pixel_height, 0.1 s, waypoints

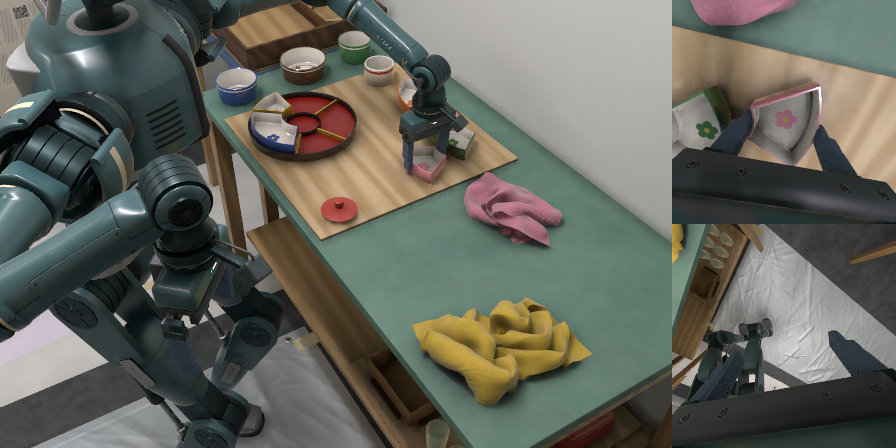R -174 666 544, 0 100 0, -23 0 -97, 110. L 165 959 1238, 0 100 0, -88 0 -47, 75. Base. Camera 994, -2 68 73, 100 3 0

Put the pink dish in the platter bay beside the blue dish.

R206325328 L424145066499498500487 B500500500
